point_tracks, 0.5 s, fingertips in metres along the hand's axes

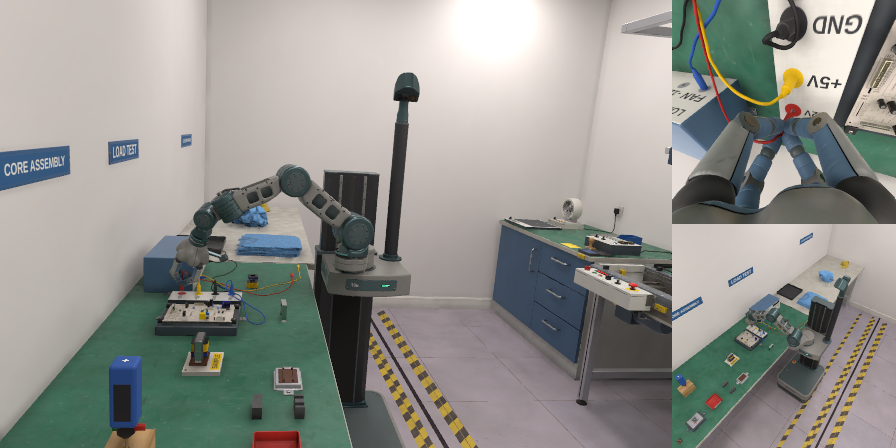R -505 182 1636, -43 79 44, -61 10 -79, 2, tips 0 -12 157, 11 0 157, 0 9 157, -15 0 158. Base. Camera 607, 6 -98 -18
0: (192.7, 250.4, 1.583)
1: (184.4, 277.7, 1.644)
2: (178.7, 279.0, 1.627)
3 thumb: (0.000, -0.012, 0.157)
4 index: (0.011, 0.000, 0.157)
5 middle: (0.000, 0.009, 0.157)
6 ring: (-0.015, 0.000, 0.158)
base: (0.000, 0.000, 0.000)

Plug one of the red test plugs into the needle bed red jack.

0: (192.7, 250.7, 1.584)
1: (184.1, 278.0, 1.644)
2: (178.9, 279.2, 1.628)
3 thumb: (0.000, 0.000, 0.151)
4 index: (-0.006, 0.000, 0.147)
5 middle: (0.000, -0.008, 0.147)
6 ring: (0.004, 0.000, 0.147)
